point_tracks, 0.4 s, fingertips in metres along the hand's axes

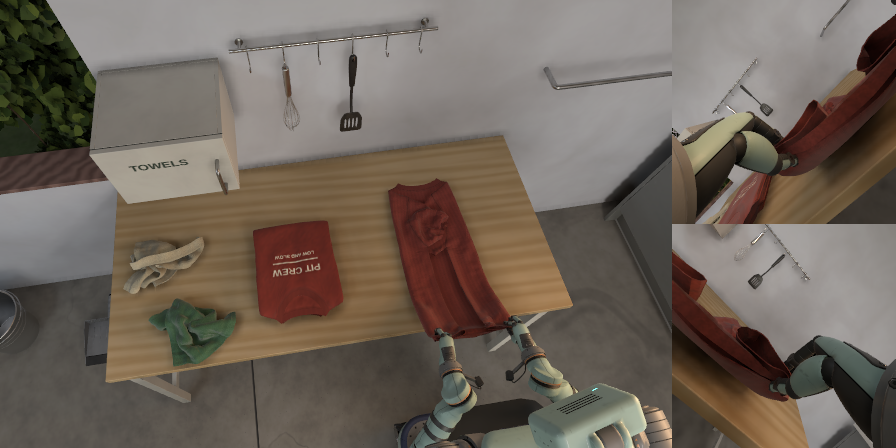R 523 307 1416, -9 -11 99, -13 -98 -12, 1, tips 12 31 105, 18 44 106, 3 46 107. L 314 338 1404, -8 -12 99, 12 98 13, 0, tips 13 -33 104, 18 -45 106, 4 -46 107. Base. Camera 2335, 0 -46 -89
0: (526.7, 338.0, 1.297)
1: (507.3, 327.2, 1.417)
2: (506.7, 320.6, 1.414)
3 thumb: (0.012, 0.031, 0.105)
4 index: (0.018, 0.044, 0.106)
5 middle: (0.003, 0.046, 0.107)
10: (452.5, 350.9, 1.286)
11: (439.5, 338.3, 1.406)
12: (438.9, 332.0, 1.403)
13 thumb: (0.013, -0.033, 0.104)
14 index: (0.018, -0.045, 0.106)
15 middle: (0.004, -0.046, 0.107)
base: (0.000, 0.000, 0.000)

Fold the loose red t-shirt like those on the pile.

0: (532.1, 334.2, 1.262)
1: (511.7, 323.2, 1.382)
2: (511.1, 316.8, 1.379)
3 thumb: (0.018, 0.071, 0.082)
4 index: (0.015, 0.017, 0.091)
5 middle: (0.005, 0.029, 0.097)
10: (455.7, 347.1, 1.251)
11: (442.0, 334.7, 1.371)
12: (441.4, 328.2, 1.368)
13 thumb: (0.018, -0.069, 0.082)
14 index: (0.015, -0.017, 0.090)
15 middle: (0.004, -0.029, 0.098)
